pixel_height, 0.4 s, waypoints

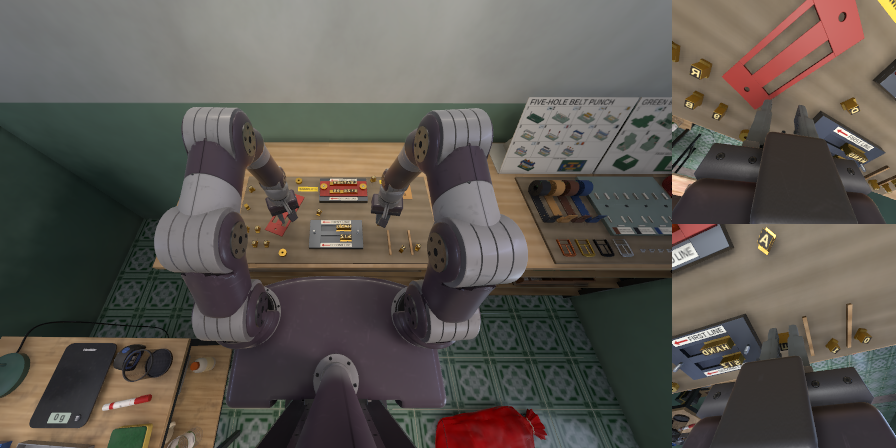R 164 709 394, 1 100 0, 99 0 -12, 15. L -176 722 410, 2 100 0, 93 -2 37, 34. Base. Head 0 62. Camera 794, 0 88 47, 100 0 0

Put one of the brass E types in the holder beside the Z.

R354225085500391500494 L254206071501594502500 B500500500 E500499
